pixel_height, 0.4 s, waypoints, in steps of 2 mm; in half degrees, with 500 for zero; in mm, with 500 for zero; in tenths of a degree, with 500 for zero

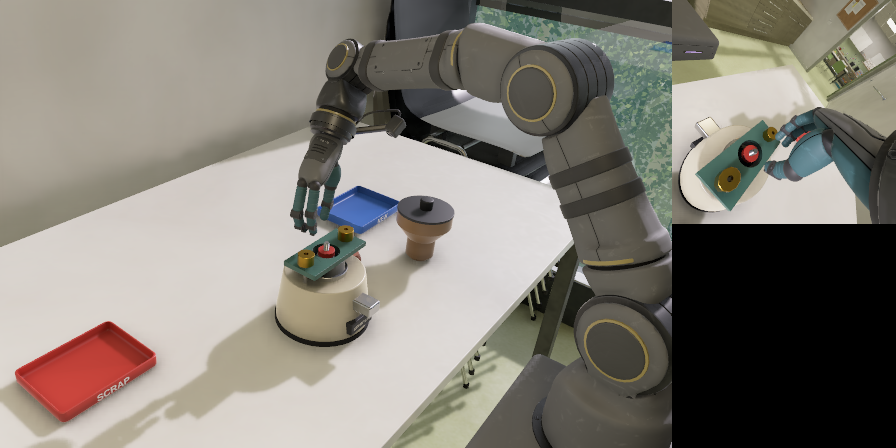R -1 430 753, 0 100 0, -49 0 -87, 31, tips 12 18 105, 20 61 105, 6 61 105. Base. Camera 1334, 3 50 87, 100 -6 0

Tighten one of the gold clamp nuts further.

R339213451500408500499t499500500i500500500m500500500 B500500500
